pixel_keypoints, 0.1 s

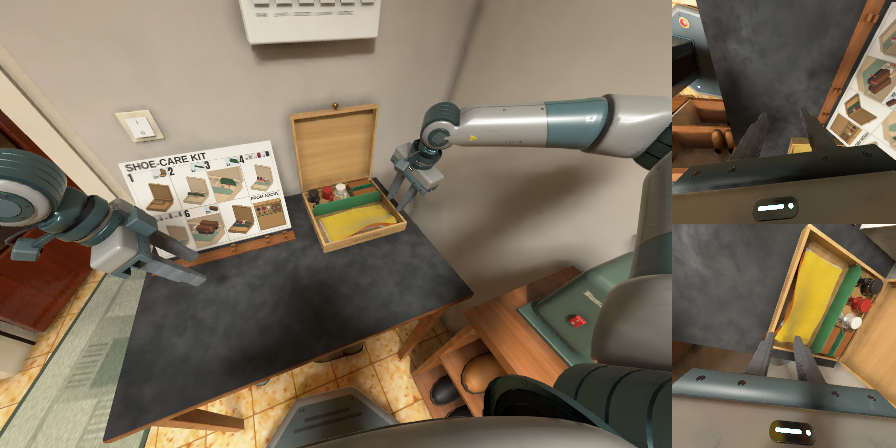R 181 -68 674, -12 50 86, -51 -77 38, 36. L -297 90 467, 28 51 81, -57 -59 57, 60. Head -11 46. Camera 598, 0 -69 -72

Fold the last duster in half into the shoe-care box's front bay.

R570424520562475515548458511 L300525500 E500500
